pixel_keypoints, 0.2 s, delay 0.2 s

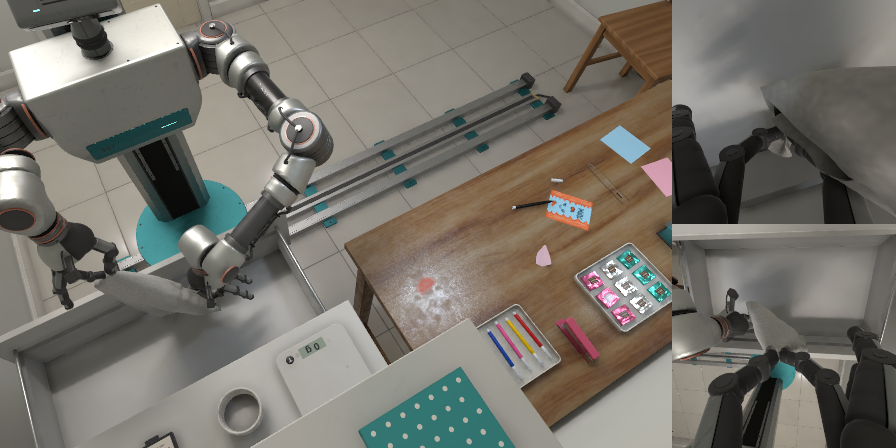R -462 96 921, 15 55 82, -81 54 -21, 0, tips 0 -15 144, 23 77 145, 0 2 146, -23 87 141. L -325 185 1220, -11 59 80, -97 10 -21, 1, tips 0 11 145, 23 -99 132, 0 -7 144, -23 -99 132. Base. Camera 1857, 1 -49 -87

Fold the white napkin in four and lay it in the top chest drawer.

R236545528276586524268594524t500536477i500500500m500455457r500502499 L373575517375609516380609515t500496499i500500500m500506497r500500500
